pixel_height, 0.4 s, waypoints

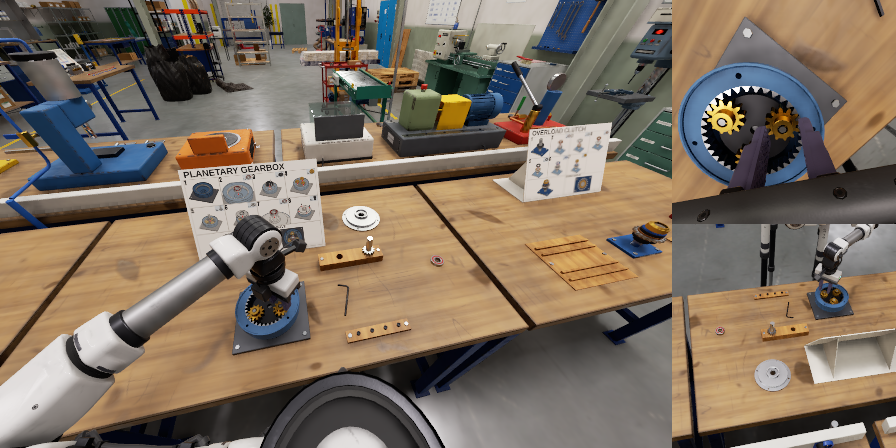R -136 510 274, 1 100 0, 88 -1 -47, 30. Base. Camera 605, 0 68 73, 100 0 0

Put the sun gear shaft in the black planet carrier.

R323264120500500500505 B500500500
